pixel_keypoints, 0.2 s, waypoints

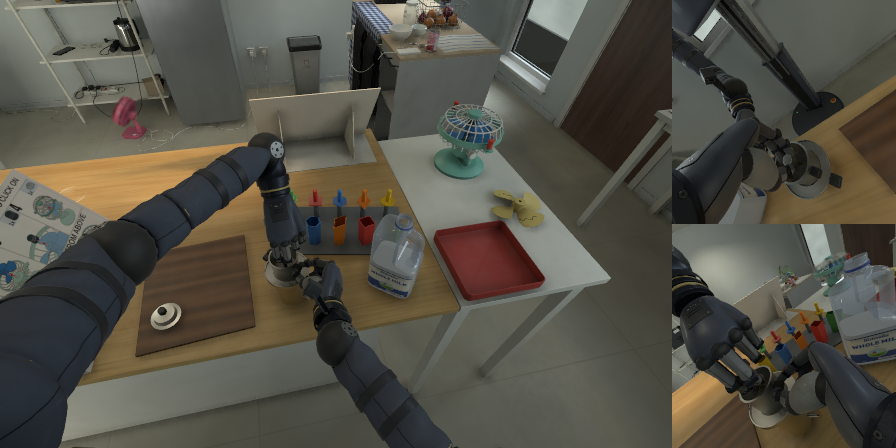R -78 99 727, -72 -13 68, 61 -59 53, 1, tips 16 35 124, 17 57 125, 7 45 63, -10 43 56, -22 42 51. L -116 63 724, 3 63 78, -26 -75 61, 8, tips 13 -34 124, 24 -58 125, 6 -56 124, -10 -43 56, -22 -42 51. Base. Head 10 48. Camera 1622, 0 -67 -74

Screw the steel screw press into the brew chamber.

R504586500463569503467563498t504524490i504476488m500500500r500500500l501499501 L437489500445536497447547504t502477491i497515494m500507497r500501500l500500500 B500500500 E500500
